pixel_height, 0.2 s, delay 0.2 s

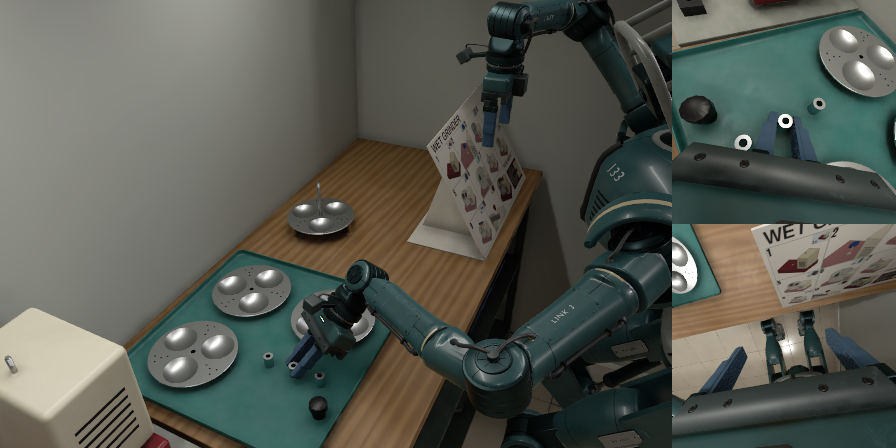R 297 482 1050, 0 100 0, 48 0 88, 110. L -113 784 720, -65 70 -28, -40 0 92, 19. Base. Camera 809, -3 55 83, 100 5 0

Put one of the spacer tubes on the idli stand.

L295364029500500500481 B500500500
